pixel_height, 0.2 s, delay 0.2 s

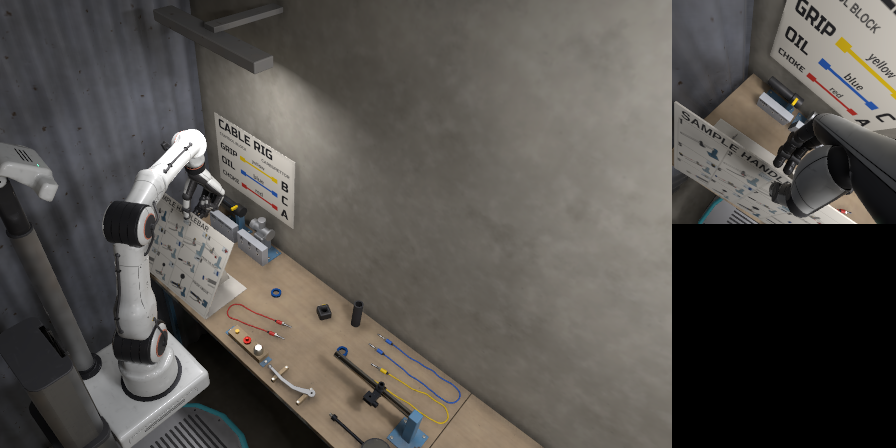R -403 1176 1289, -32 87 -38, 56 49 67, 22, tips 21 45 176, 34 88 178, 9 88 178, -14 57 93, -30 55 83. Base. Camera 1439, 5 68 74, 100 -8 0

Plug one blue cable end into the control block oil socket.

R197198312500500500499t500500500i500500500m500500500r500500500l500500502 B500500500
